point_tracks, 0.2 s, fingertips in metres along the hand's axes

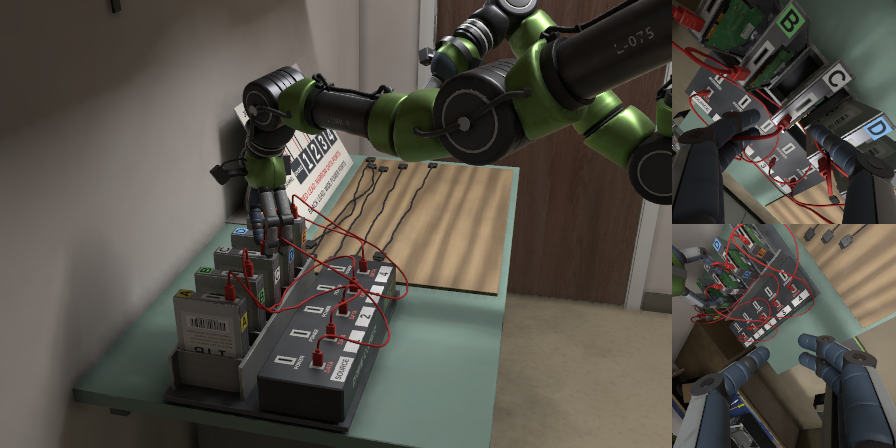R 150 -139 1152, -32 92 22, 71 8 70, 31, tips 0 -25 145, 12 24 147, -12 23 147. L -106 27 1142, 3 97 24, -43 -20 88, 56, tips 0 39 145, 12 -34 146, -12 -34 147. Base. Camera 690, -2 -90 -43
0: (457.3, 60.3, 1.126)
1: (419.9, 131.6, 1.134)
2: (440.0, 137.0, 1.170)
3 thumb: (0.000, -0.025, 0.145)
4 index: (0.012, 0.024, 0.147)
5 middle: (-0.012, 0.023, 0.147)
10: (262.8, 164.0, 1.114)
11: (258.5, 235.0, 1.176)
12: (275.8, 245.8, 1.109)
13 thumb: (0.000, 0.039, 0.145)
14 index: (0.012, -0.034, 0.146)
15 middle: (-0.012, -0.034, 0.147)
base: (0.000, 0.000, 0.000)

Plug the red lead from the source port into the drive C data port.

0: (457.2, 60.3, 1.126)
1: (419.7, 131.6, 1.134)
2: (440.1, 137.1, 1.170)
3 thumb: (0.000, -0.026, 0.145)
5 middle: (-0.012, 0.024, 0.147)
10: (262.4, 154.1, 1.108)
11: (257.5, 225.8, 1.172)
12: (275.9, 236.7, 1.100)
13 thumb: (0.000, 0.044, 0.145)
14 index: (0.012, -0.034, 0.147)
